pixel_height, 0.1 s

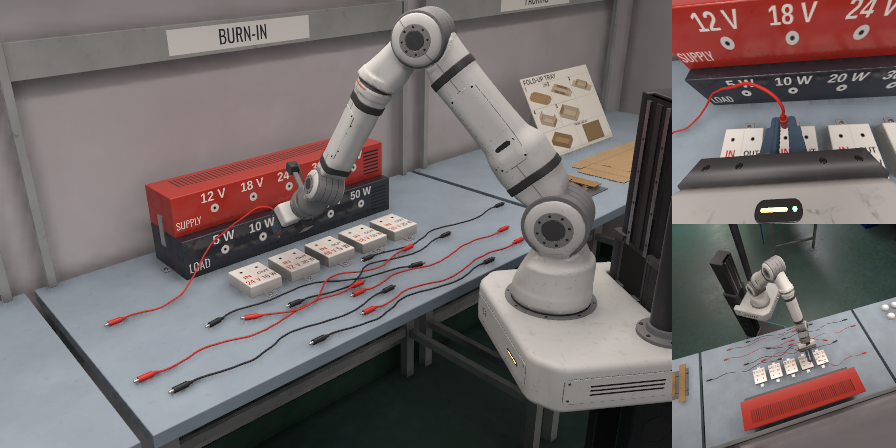R -153 595 1397, -51 64 58, 75 0 66, 11. Base. Camera 708, -1 39 92, 100 4 0

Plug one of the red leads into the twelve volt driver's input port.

R280235091499505501495 B500500500
